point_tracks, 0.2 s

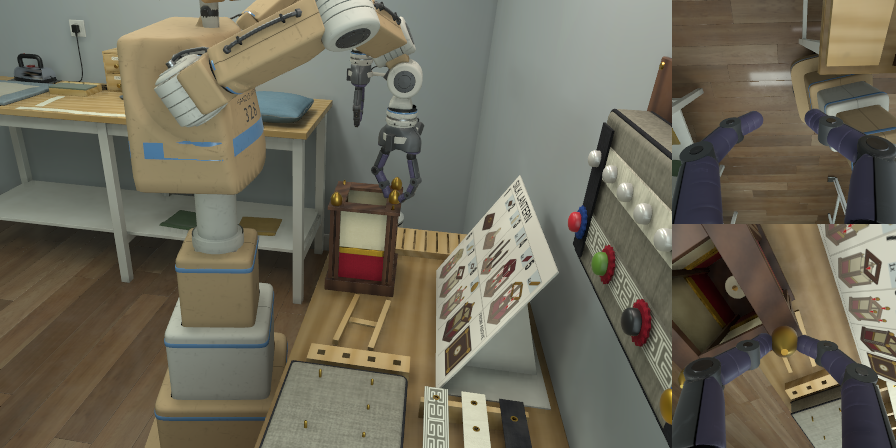R 122 -63 1123, -4 90 44, 79 30 -54, 18, tips 0 -17 145, 0 17 146. L 61 -288 1487, -4 90 44, -15 43 -89, 37, tips 0 27 146, 0 -26 146. Base. Camera 668, 3 -90 -43
0: (398.8, 136.7, 1.071)
1: (386.1, 190.4, 1.133)
2: (401.6, 195.2, 1.113)
3: (0.000, -0.017, 0.145)
4: (0.000, 0.017, 0.146)
10: (359.7, 73.3, 1.435)
11: (355.9, 120.6, 1.462)
12: (358.3, 115.3, 1.512)
13: (0.000, 0.027, 0.146)
14: (0.000, -0.026, 0.146)
base: (0.000, 0.000, 0.000)

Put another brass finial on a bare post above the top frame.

0: (397.9, 139.3, 1.072)
1: (388.2, 193.7, 1.131)
2: (397.6, 196.7, 1.118)
3: (0.000, -0.002, 0.139)
4: (0.000, -0.006, 0.136)
10: (359.6, 73.3, 1.434)
11: (355.9, 120.6, 1.462)
12: (358.3, 115.3, 1.513)
